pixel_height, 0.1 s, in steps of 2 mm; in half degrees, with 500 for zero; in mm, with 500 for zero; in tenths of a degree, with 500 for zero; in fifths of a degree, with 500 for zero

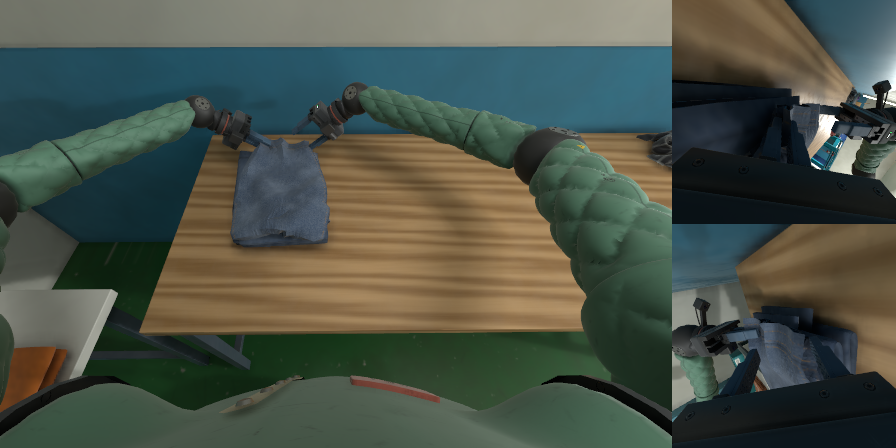R -102 592 752, -79 61 -8, 61 79 5, 70. L -228 610 743, 79 61 7, 61 -79 6, 9. Base. Head 0 54. Camera 1494, 0 82 57, 100 0 0

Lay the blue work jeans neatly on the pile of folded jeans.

R299138451500500500500 L265144442500500500499 B500500500 E501500
